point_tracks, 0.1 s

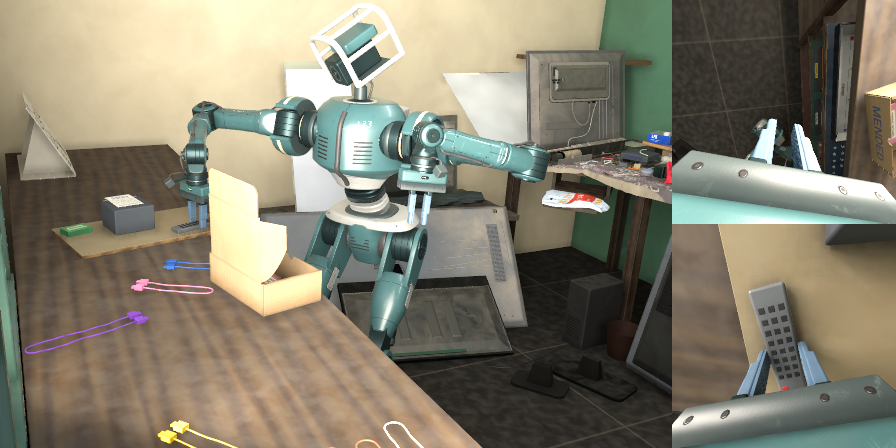R -414 -6 2165, -3 95 31, -72 -24 65, 39. L 199 -12 1773, -10 97 20, -99 -7 -14, 22. Base. Camera 1516, 3 -95 -31
0: (195.8, 182.3, 2.127)
1: (202.9, 223.5, 2.146)
2: (191.0, 218.7, 2.184)
10: (422.3, 169.8, 1.749)
11: (407.8, 217.5, 1.770)
12: (424.5, 218.8, 1.776)
base: (0.000, 0.000, 0.000)

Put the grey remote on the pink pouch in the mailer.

0: (195.3, 171.8, 2.117)
1: (202.1, 213.1, 2.137)
2: (190.8, 208.7, 2.173)
10: (422.4, 169.8, 1.749)
11: (407.8, 217.5, 1.770)
12: (424.5, 218.8, 1.776)
